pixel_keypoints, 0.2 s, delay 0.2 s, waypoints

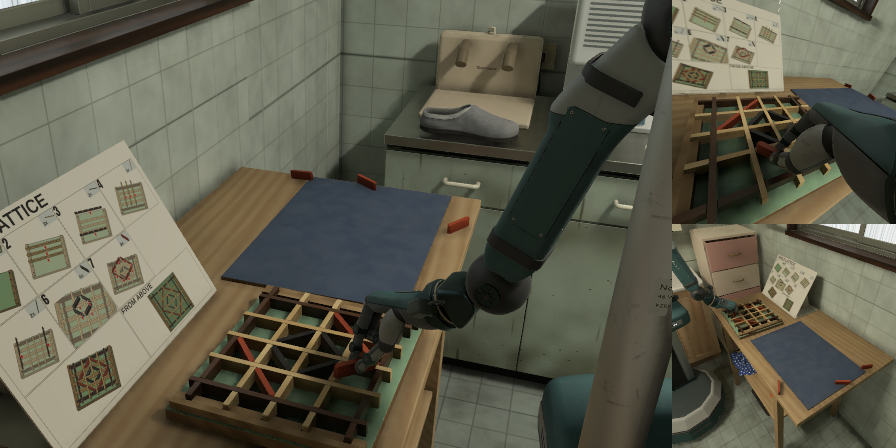R 32 185 952, -48 84 25, -44 -48 76, 0, tips 16 36 124, 16 54 126, 6 42 63. Base. Camera 662, 1 -89 -45

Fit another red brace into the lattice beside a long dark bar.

R565596500524708501518695501t502509497i502490496m500500499 B499500501
